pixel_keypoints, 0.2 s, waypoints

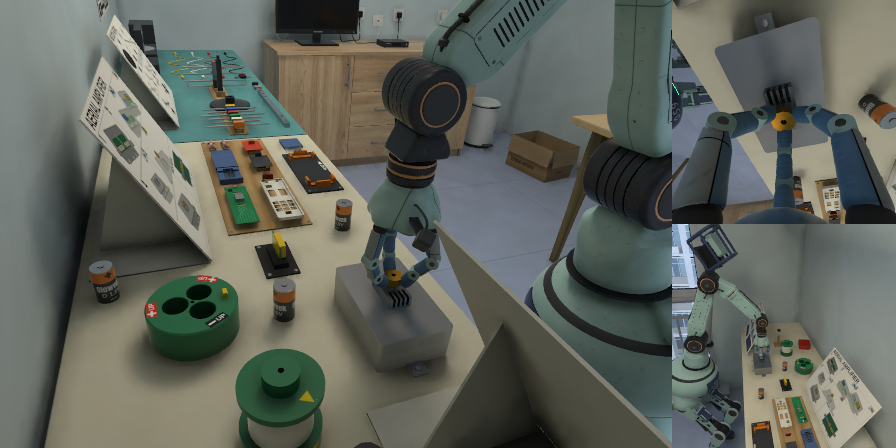R 81 71 626, -7 86 51, -91 -26 32, 19, tips 0 -18 146, 14 10 146, -14 9 146. Base. Camera 1287, 6 -86 -51

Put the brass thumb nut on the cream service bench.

R569460498566572510549571486t500519489i478483483m522485485 B499500500
